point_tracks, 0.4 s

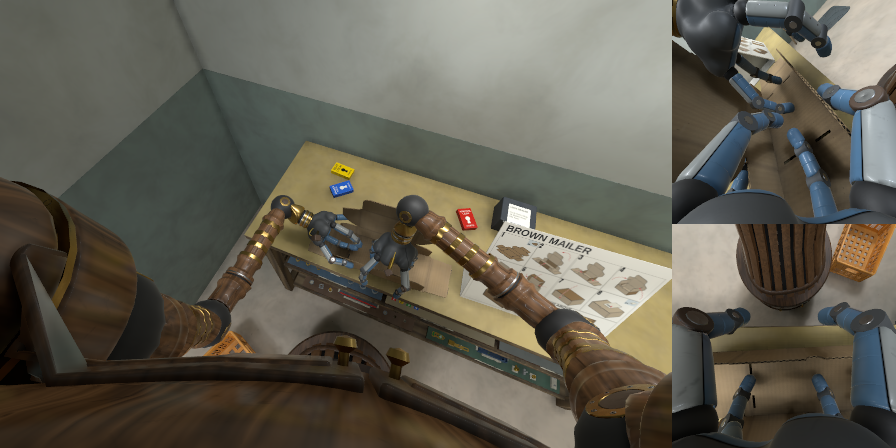R 162 169 895, -13 72 68, -38 -67 64, 139, tips 0 -75 179, 75 0 179, -1 84 180, -86 2 180. L 70 74 944, 88 46 12, -37 82 -45, 131, tips 0 75 182, 15 0 179, -5 -76 179, -20 1 179. Base. Camera 915, 0 -49 -87
0: (394.0, 250.3, 0.814)
1: (396.6, 294.1, 0.844)
2: (372.7, 256.1, 0.946)
3: (0.000, -0.075, 0.179)
4: (0.075, 0.000, 0.179)
5: (-0.001, 0.084, 0.180)
6: (-0.086, 0.002, 0.180)
10: (324.6, 228.3, 0.929)
11: (347.4, 263.1, 0.910)
12: (361.9, 226.3, 0.977)
13: (0.000, 0.075, 0.182)
14: (0.015, 0.000, 0.179)
15: (-0.005, -0.076, 0.179)
16: (-0.020, 0.001, 0.179)
base: (0.000, 0.000, 0.000)

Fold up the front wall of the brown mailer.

0: (401.1, 241.5, 0.754)
1: (402.8, 288.0, 0.786)
2: (377.7, 250.4, 0.883)
3: (0.000, -0.074, 0.179)
5: (-0.001, 0.075, 0.179)
6: (-0.076, 0.001, 0.178)
10: (324.4, 228.5, 0.931)
11: (348.2, 261.3, 0.911)
12: (361.4, 227.9, 0.974)
13: (0.000, 0.070, 0.182)
14: (0.014, 0.000, 0.179)
15: (0.006, -0.072, 0.178)
16: (-0.019, 0.000, 0.178)
